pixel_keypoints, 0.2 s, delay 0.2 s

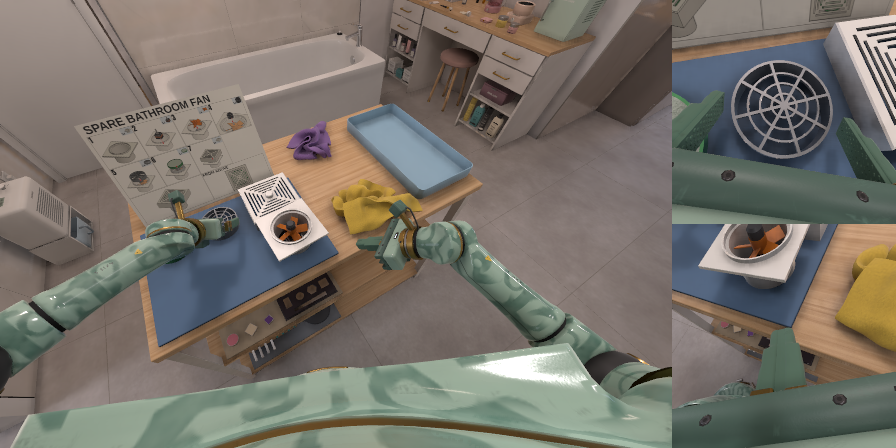R 65 49 614, -70 7 71, 46 -72 53, 0. L -346 -3 713, -5 -17 98, 100 -5 4, 110. Base. Camera 636, 0 -57 -82

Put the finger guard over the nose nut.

R569527500 L363506543405492536358497536 B500500500
